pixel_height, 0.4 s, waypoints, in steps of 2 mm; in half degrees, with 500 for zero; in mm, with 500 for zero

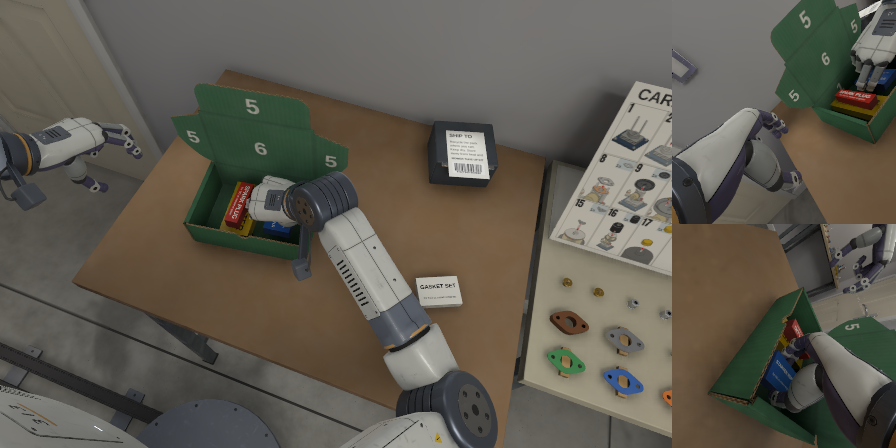R -95 680 401, 9 91 39, -98 1 21, 45, tips 15 16 125, 23 76 125, 7 76 125, -10 43 56, -22 42 50. L -367 579 433, 15 97 20, -57 25 -78, 63, tips 15 -8 124, 24 -86 126, 6 -86 126, -10 -41 66, -21 -39 59. Camera 1513, 1 87 49, 100 -1 0

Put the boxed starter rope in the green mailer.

R281219409500500500485t501511499i500495500m500494498r500499500l500500500 L116167467500500500499t500500500i500500500m500500500r500500500l500500500
